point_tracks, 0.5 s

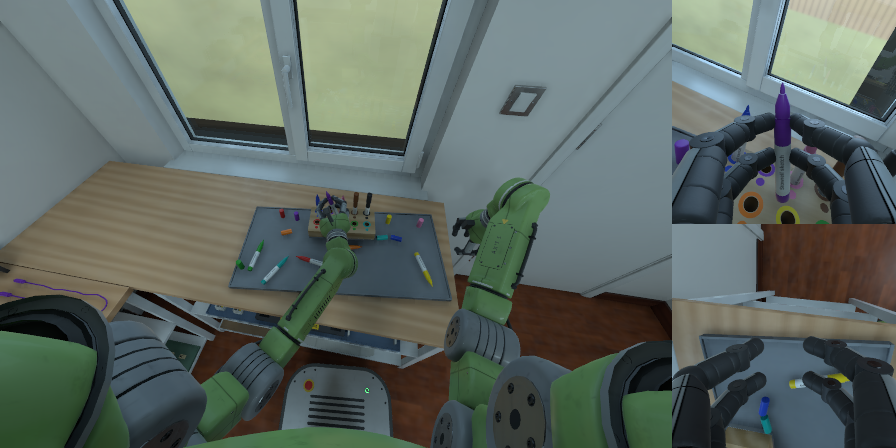R 394 54 717, 1 42 91, -7 91 -42, 34, tips 18 -25 146, 18 25 146, -18 25 146, -18 -26 147. L -14 -69 784, -10 -69 72, 95 -28 -13, 9, tips 19 11 146, 18 -15 146, -18 -14 146, -18 12 146. Base. Camera 737, 0 -60 -80
0: (483.7, 224.4, 0.608)
1: (460.3, 232.3, 0.729)
2: (463.1, 248.7, 0.706)
3: (0.018, -0.025, 0.146)
4: (0.018, 0.025, 0.146)
5: (-0.018, 0.025, 0.146)
6: (-0.018, -0.026, 0.147)
10: (334.5, 227.4, 0.697)
11: (335.0, 201.5, 0.782)
12: (326.8, 204.0, 0.786)
13: (0.019, 0.011, 0.146)
14: (0.018, -0.015, 0.146)
15: (-0.018, -0.014, 0.146)
16: (-0.018, 0.012, 0.146)
base: (0.000, 0.000, 0.000)

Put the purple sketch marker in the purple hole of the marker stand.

0: (483.7, 224.4, 0.608)
1: (460.4, 232.3, 0.728)
2: (463.2, 248.7, 0.706)
10: (326.6, 223.3, 0.741)
11: (332.1, 196.4, 0.813)
12: (326.4, 196.2, 0.814)
13: (0.019, -0.005, 0.138)
14: (0.018, 0.009, 0.135)
15: (-0.018, 0.010, 0.135)
16: (-0.018, -0.012, 0.134)
